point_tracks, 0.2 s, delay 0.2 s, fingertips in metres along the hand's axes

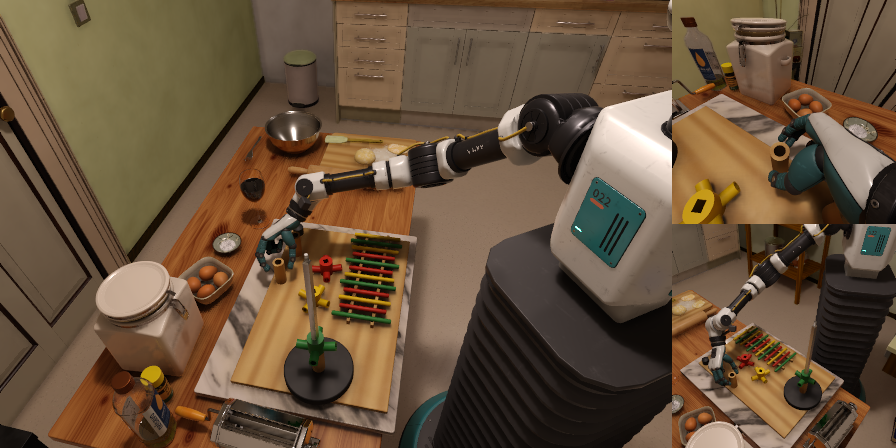R -153 110 1170, 6 99 14, -100 7 -2, 46, tips 15 16 124, 24 78 126, 6 77 125, -10 40 66, -21 39 60. Base. Camera 1712, -3 -73 -69
0: (273.7, 219.7, 1.153)
1: (289.9, 263.3, 1.171)
2: (265.1, 265.0, 1.169)
3 thumb: (0.015, 0.016, 0.124)
4 index: (0.024, 0.078, 0.126)
5 middle: (0.006, 0.077, 0.125)
6 ring: (-0.010, 0.040, 0.066)
7 little: (-0.021, 0.039, 0.060)
base: (0.000, 0.000, 0.000)

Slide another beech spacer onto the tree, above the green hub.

0: (273.7, 219.6, 1.152)
1: (287.7, 263.4, 1.170)
2: (267.3, 264.8, 1.169)
3 thumb: (0.015, 0.021, 0.124)
4 index: (0.024, 0.070, 0.126)
5 middle: (0.006, 0.071, 0.125)
6 ring: (-0.010, 0.041, 0.066)
